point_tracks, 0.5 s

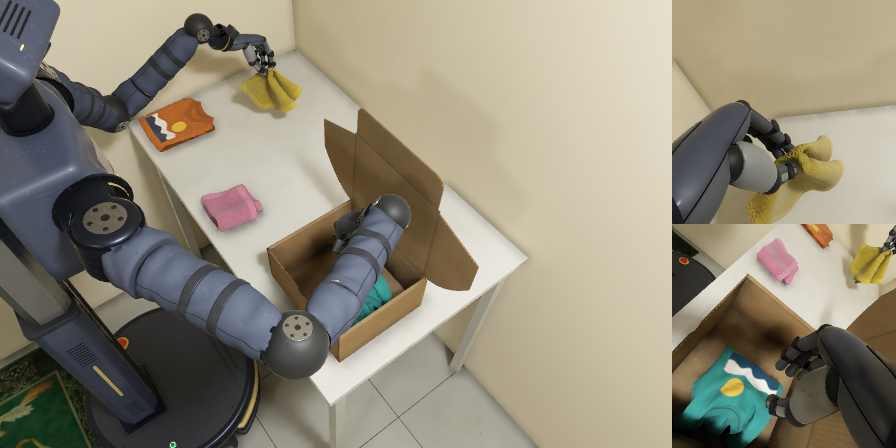R 36 63 1145, 9 67 74, -61 -55 57, 30, tips 15 24 124, 21 69 126, 4 70 125, -13 70 121, -28 72 109. L -188 -426 1491, 42 67 61, -59 71 -38, 7, tips 14 -35 124, 21 -57 126, 4 -58 125, -13 -51 121, -27 -53 109. Base. Camera 1933, 0 -59 -81
0: (348.3, 214.3, 1.056)
1: (359.5, 259.6, 1.130)
2: (344.8, 245.8, 1.159)
3: (0.015, 0.024, 0.124)
4: (0.021, 0.069, 0.126)
5: (0.004, 0.070, 0.125)
6: (-0.013, 0.070, 0.121)
7: (-0.028, 0.072, 0.109)
10: (244.4, 30.3, 1.418)
11: (263.9, 72.0, 1.485)
12: (270.2, 66.0, 1.496)
13: (0.014, -0.035, 0.124)
14: (0.021, -0.057, 0.126)
15: (0.004, -0.058, 0.125)
16: (-0.013, -0.051, 0.121)
17: (-0.027, -0.053, 0.109)
base: (0.000, 0.000, 0.000)

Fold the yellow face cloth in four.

0: (348.3, 214.3, 1.056)
1: (359.5, 259.7, 1.130)
2: (344.8, 245.8, 1.159)
3: (0.015, 0.024, 0.125)
7: (-0.028, 0.071, 0.109)
10: (245.6, 22.5, 1.440)
11: (265.6, 63.1, 1.510)
12: (270.1, 58.8, 1.517)
13: (0.016, -0.047, 0.121)
14: (0.021, -0.049, 0.123)
15: (0.005, -0.055, 0.124)
16: (-0.013, -0.050, 0.122)
